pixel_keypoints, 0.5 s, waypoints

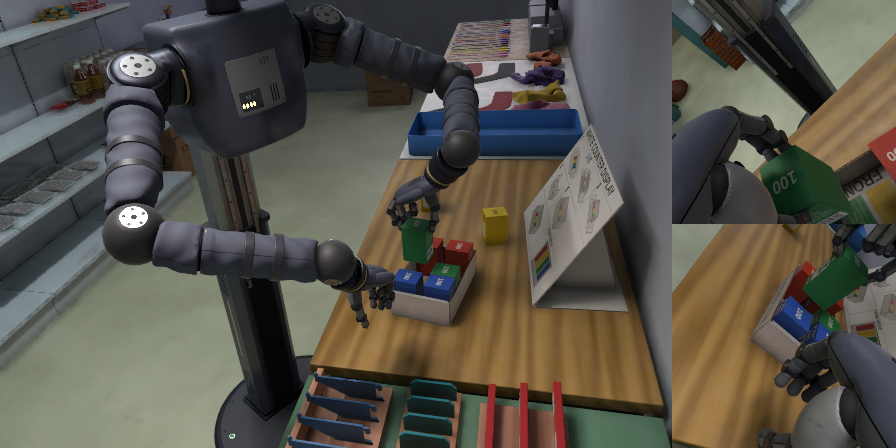R 67 171 1095, 20 84 50, 44 -53 72, 39, tips 15 19 124, 21 74 125, 4 74 125, -12 74 122, -21 38 54. L 177 2 1235, 12 86 50, 88 14 -45, 51, tips 15 -14 124, 24 -79 125, 6 -80 125, -10 -43 56, -22 -42 51. Base. Camera 825, -12 -86 -49

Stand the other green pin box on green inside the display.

R522555500t500499500i500500500m500500500r500500500l500500500 L577433507591508509568504502t501487499i499507500m500506499r500501500l501500500 B500500500
